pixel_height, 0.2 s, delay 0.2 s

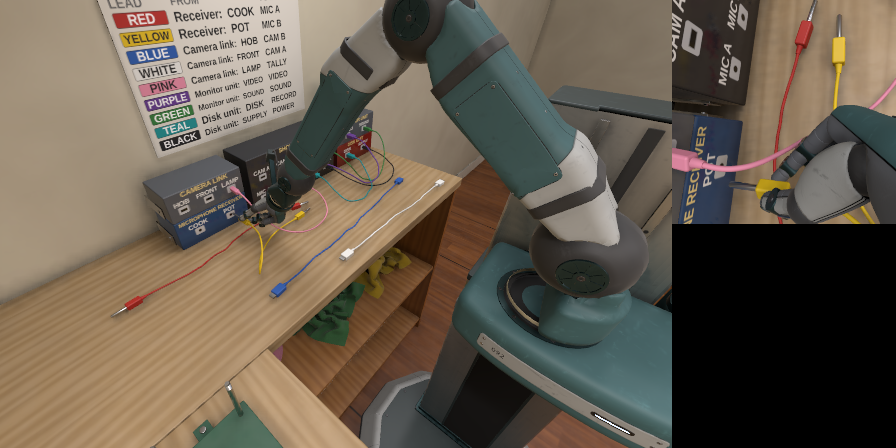R -226 479 634, -91 40 8, 39 80 46, 1, tips 15 37 125, 15 60 126, 7 45 62. Base. Camera 540, 0 62 79, 100 0 0

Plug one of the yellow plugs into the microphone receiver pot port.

R244219044499502500499t502514495i502485495m500500500 B500500500
